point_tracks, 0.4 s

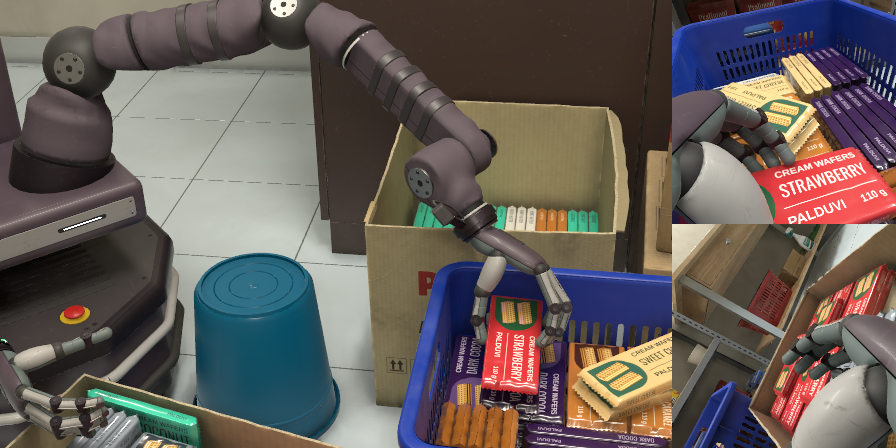R -305 187 1325, 99 -15 1, 10 59 -80, 114, tips 15 -24 137, 21 109 141, 4 109 141, -13 110 136, -28 111 118. L 242 152 1391, -1 100 3, -97 -2 25, 66, tips 15 1 140, 21 -78 141, 4 -83 141, -12 -82 136, -27 -83 121. Camera 1198, -5 -86 -51
0: (6.7, 381.8, 1.324)
1: (102.9, 332.4, 1.379)
2: (94.0, 405.2, 1.271)
3: (0.015, -0.024, 0.137)
4: (0.021, 0.109, 0.141)
5: (0.004, 0.109, 0.141)
6: (-0.013, 0.110, 0.136)
7: (-0.028, 0.111, 0.118)
10: (514.4, 246.6, 1.388)
11: (481.5, 333.6, 1.402)
12: (545.4, 336.3, 1.381)
13: (0.015, 0.001, 0.140)
14: (0.021, -0.078, 0.141)
15: (0.004, -0.083, 0.141)
16: (-0.012, -0.082, 0.136)
17: (-0.027, -0.083, 0.121)

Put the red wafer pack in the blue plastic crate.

0: (6.6, 381.9, 1.324)
1: (102.8, 332.4, 1.379)
2: (93.9, 405.2, 1.271)
10: (513.9, 262.2, 1.401)
11: (486.8, 348.6, 1.413)
12: (539.2, 350.9, 1.395)
13: (0.015, -0.012, 0.140)
14: (0.021, -0.075, 0.140)
15: (0.004, -0.075, 0.139)
16: (-0.012, -0.079, 0.136)
17: (-0.028, -0.083, 0.121)
